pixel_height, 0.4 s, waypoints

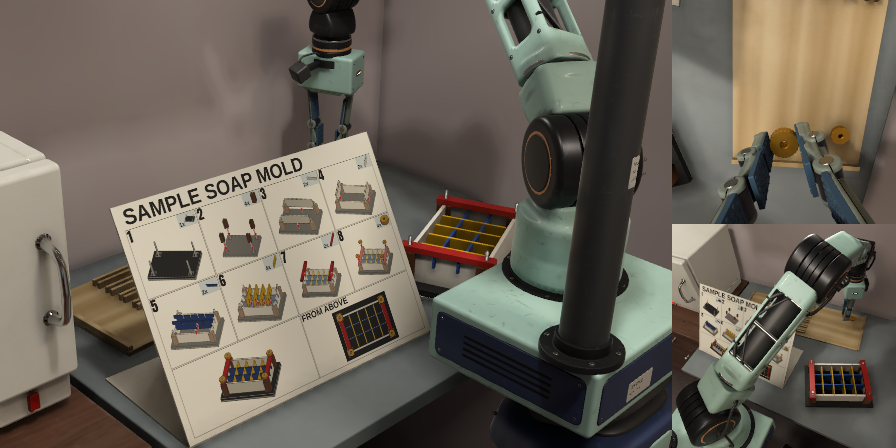R 7 661 1639, 0 100 1, -93 0 38, 25. Base. Camera 796, 1 43 90, 100 -3 0

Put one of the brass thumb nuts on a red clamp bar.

R423163135499449500490 B500500500
